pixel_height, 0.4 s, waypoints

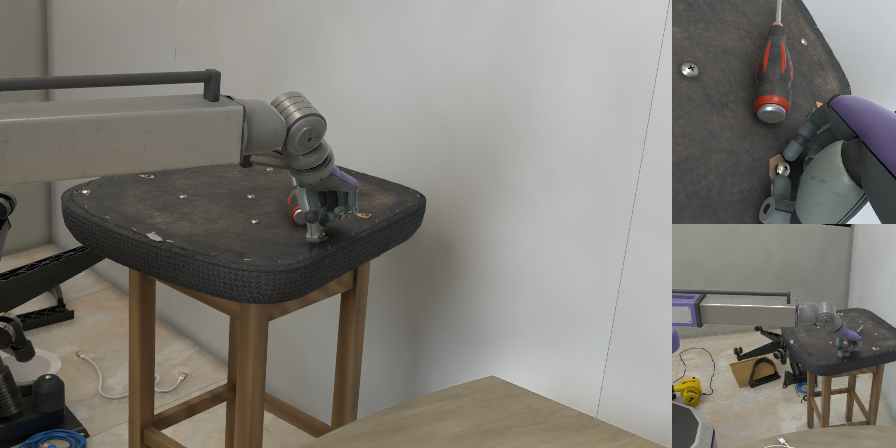R 20 584 1498, 14 99 -5, 30 1 95, 3, tips 17 32 104, 18 64 105, 6 36 85, -9 31 77, -18 32 68. Camera 783, 2 35 94, 100 -7 0

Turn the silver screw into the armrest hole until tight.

R321239198499474496501t500500500i500500499m501500501r500500500l500501502
